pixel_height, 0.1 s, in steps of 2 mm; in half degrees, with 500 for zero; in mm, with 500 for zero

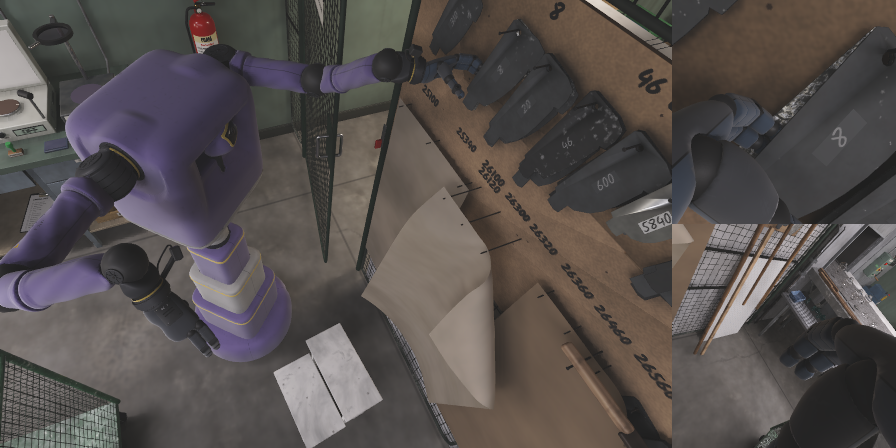R -240 765 249, 0 100 0, 74 0 -68, 83, tips 17 -11 104, 26 92 107, 7 92 107. L 349 541 781, 76 19 -63, -65 11 -75, 83, tips 17 9 105, 26 -90 106, 7 -90 106. Camera 2338, 5 83 56, 100 -5 0

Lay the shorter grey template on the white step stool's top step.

R194329786 L470080899494501498491t500494500i500506500m500506500
